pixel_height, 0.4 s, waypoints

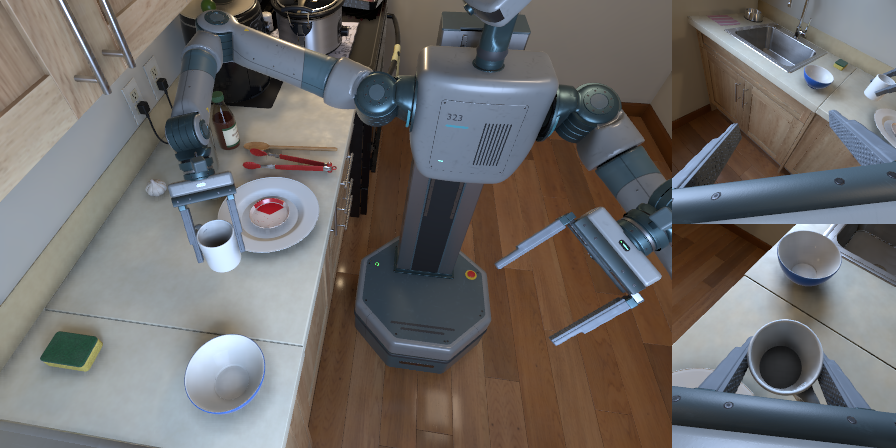R -267 707 525, 18 80 -58, -95 -1 -31, 79. L 299 576 324, -81 50 -31, -52 -36 77, 128. Camera 819, -2 76 65, 100 2 0

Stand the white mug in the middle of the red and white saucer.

R260202102500488499490 L529298243
